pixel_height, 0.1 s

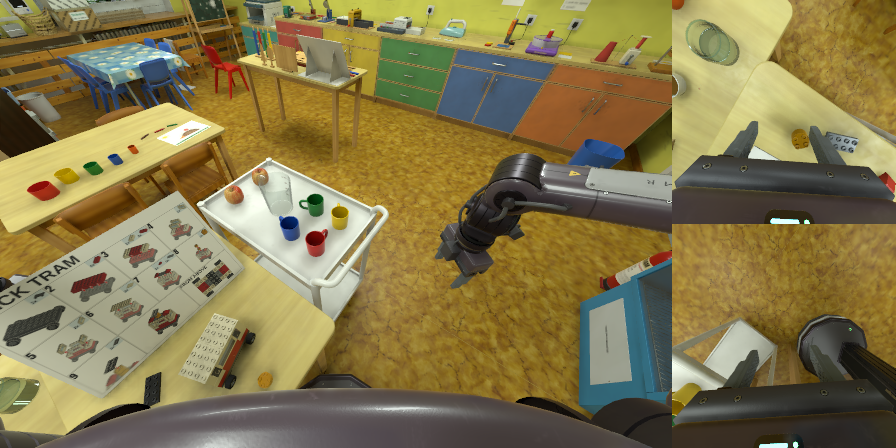R 284 512 277, 0 100 0, 19 0 -98, 73. L -754 607 195, -7 100 1, 12 0 99, 73. Base. Head -1 50. Camera 669, 0 77 64, 100 0 0

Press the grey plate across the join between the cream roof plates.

R447268157500500500500 L047314062500500500500 B502500461
